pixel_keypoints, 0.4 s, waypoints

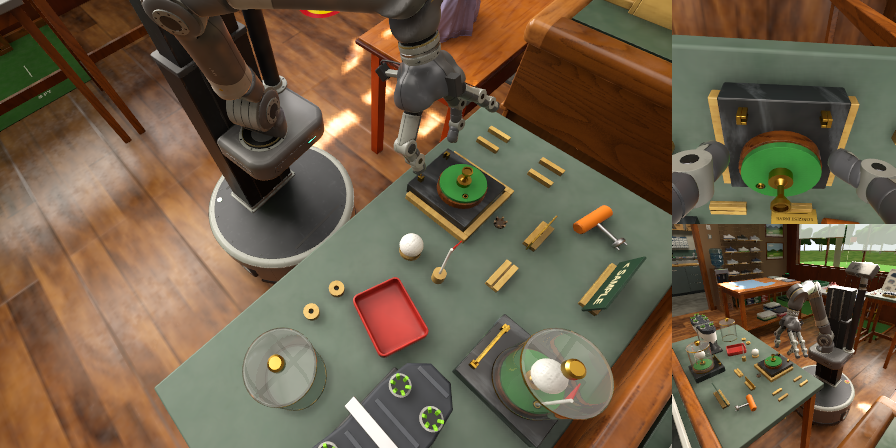R 186 -144 681, 33 64 70, 72 -64 25, 72, tips 0 -52 176, 30 124 157, 0 43 178, -30 124 157. Base. Camera 1501, -8 -47 -88

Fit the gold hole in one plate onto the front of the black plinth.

R563287454554396473586355472t500504500i500500500m500503500r500500500 B500500500
